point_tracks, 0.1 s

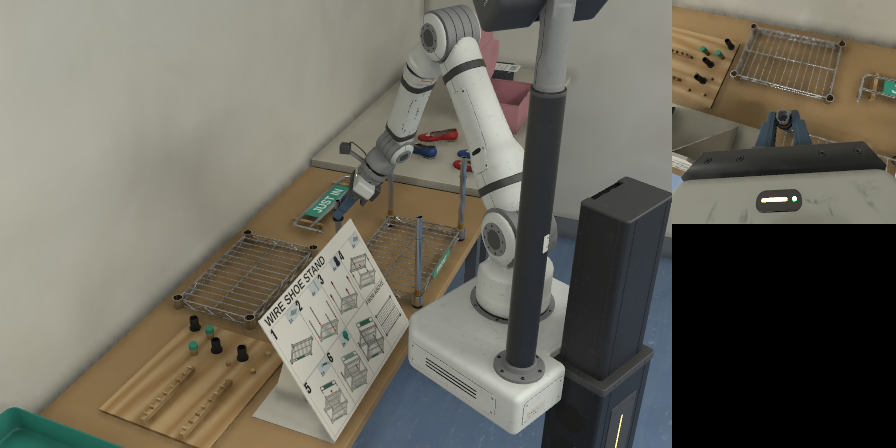R 7 -32 1954, -58 67 46, 9 -51 85, 20. Base. Camera 1196, -3 -86 -51
0: (367.2, 175.8, 1.899)
1: (337.0, 214.2, 1.937)
2: (338.5, 205.9, 1.971)
base: (0.000, 0.000, 0.000)

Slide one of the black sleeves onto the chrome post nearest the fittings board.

0: (367.2, 177.8, 1.901)
1: (337.2, 215.5, 1.942)
2: (338.4, 208.2, 1.972)
base: (0.000, 0.000, 0.001)
